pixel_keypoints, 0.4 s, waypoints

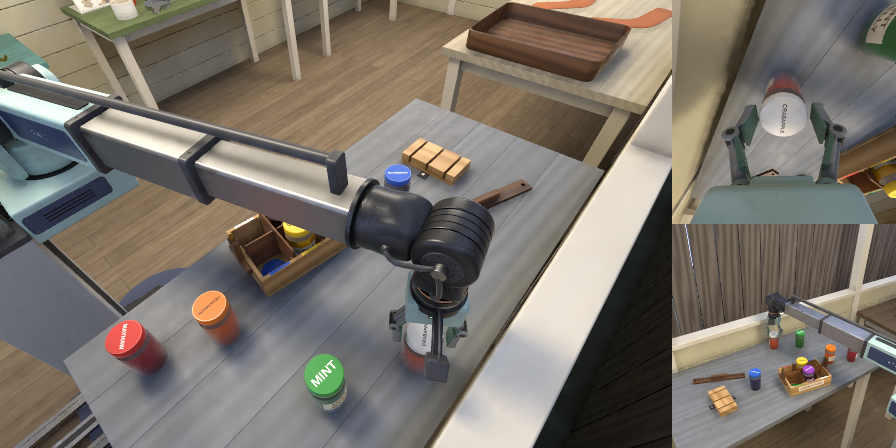R 133 167 545, 6 65 76, -99 -7 13, 68. Base. Camera 621, -6 -65 -76

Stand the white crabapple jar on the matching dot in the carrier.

R600599487609663492565656486 B500500500
